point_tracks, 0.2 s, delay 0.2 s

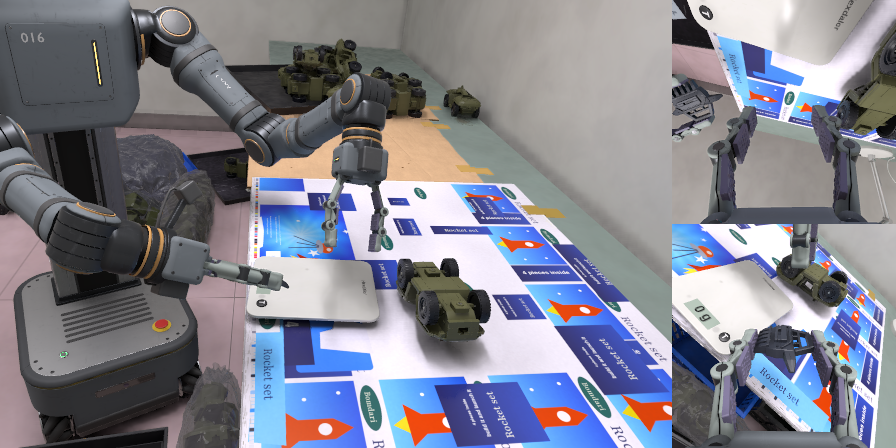R -110 76 690, 74 26 62, 64 1 -77, 58. L 27 24 760, -9 99 -10, 92 12 37, 62. Camera 1171, 9 -86 -50
0: (175.9, 258.2, 0.616)
1: (242.7, 274.2, 0.720)
2: (271.3, 279.7, 0.660)
10: (358.8, 162.8, 0.773)
11: (376.0, 241.4, 0.776)
12: (327.9, 235.6, 0.745)

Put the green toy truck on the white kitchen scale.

0: (170.9, 259.1, 0.608)
1: (242.6, 274.2, 0.707)
2: (266.7, 279.5, 0.653)
10: (412.0, 168.6, 0.815)
11: (450.5, 240.5, 0.816)
12: (377.9, 241.2, 0.790)
